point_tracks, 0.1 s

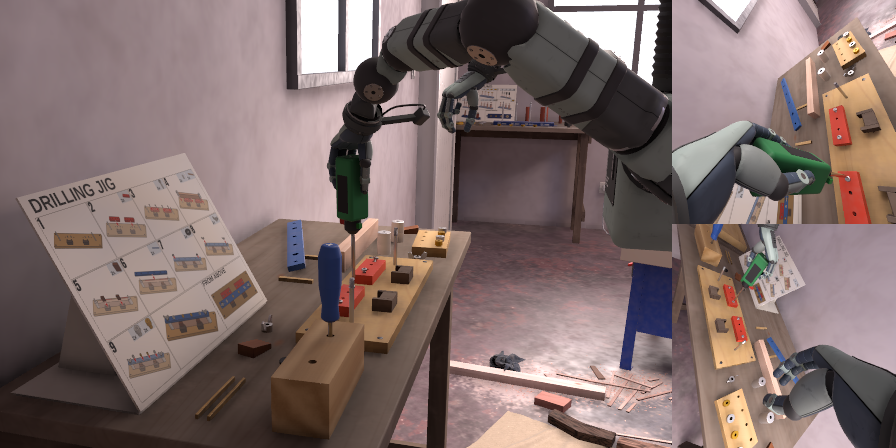R 260 -205 1480, 0 97 23, -97 6 -23, 22, tips 13 22 105, 20 57 106, 6 56 106, -8 34 55. L 29 -66 1195, -3 98 20, 39 20 -90, 34, tips 22 -14 104, 16 -63 106, 3 -60 105, -11 -55 102. Base. Camera 432, 0 -97 -23
0: (460.4, 67.7, 1.452)
1: (467.4, 125.7, 1.485)
2: (449.1, 126.2, 1.475)
3: (0.013, 0.022, 0.105)
4: (0.020, 0.057, 0.106)
5: (0.006, 0.056, 0.106)
6: (-0.008, 0.034, 0.055)
10: (354.9, 112.9, 1.171)
11: (358.8, 186.5, 1.171)
12: (345.6, 181.7, 1.220)
13: (0.022, -0.014, 0.104)
14: (0.016, -0.063, 0.106)
15: (0.003, -0.060, 0.105)
16: (-0.011, -0.055, 0.102)
base: (0.000, 0.000, 0.000)

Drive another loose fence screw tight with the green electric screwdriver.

0: (460.1, 67.9, 1.452)
1: (467.1, 125.8, 1.485)
2: (448.9, 126.4, 1.475)
4: (0.020, 0.056, 0.106)
10: (354.3, 112.9, 1.171)
11: (356.4, 185.7, 1.178)
12: (346.9, 182.3, 1.213)
13: (0.017, -0.052, 0.090)
14: (0.017, -0.038, 0.098)
15: (0.004, -0.049, 0.101)
16: (-0.010, -0.050, 0.100)
